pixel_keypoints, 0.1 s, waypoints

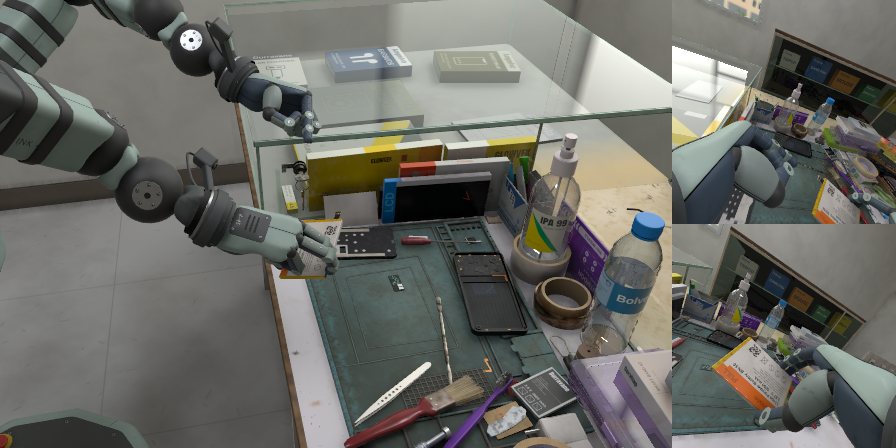R -39 46 739, 40 55 73, 89 -3 -46, 57, tips 12 5 104, 20 74 105, 5 74 105, -9 36 47. L -40 -114 804, 37 83 -42, -87 14 -48, 0, tips 18 -37 67, 15 -40 105, 5 -37 62, -8 -34 56. Camera 620, 0 -79 -61

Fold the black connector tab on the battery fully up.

R414463468445546471491530487t503534494i499482499m500484498r500499501 L441303478466404473480403474t500499501i500500500m499500500r500500500
